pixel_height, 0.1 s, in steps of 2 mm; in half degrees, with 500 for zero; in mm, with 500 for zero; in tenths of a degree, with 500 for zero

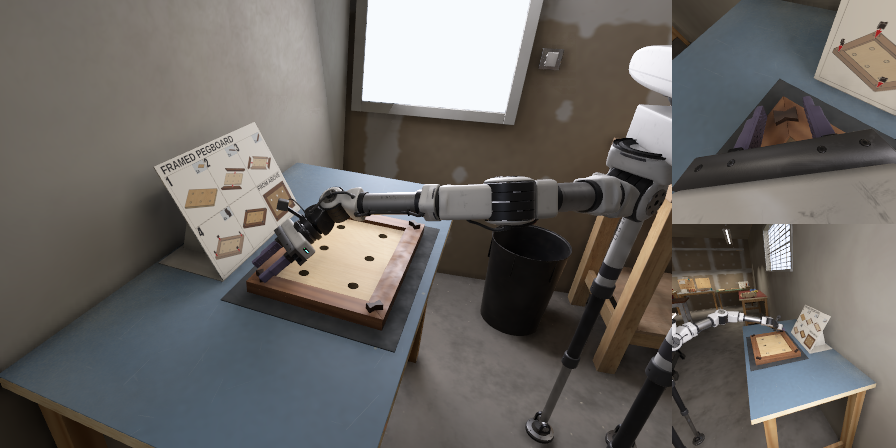R -150 550 793, -74 59 -33, -40 0 91, 52. Base. Camera 1407, 2 48 88, 100 -3 0

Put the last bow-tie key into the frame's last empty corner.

R261256444 B500500500
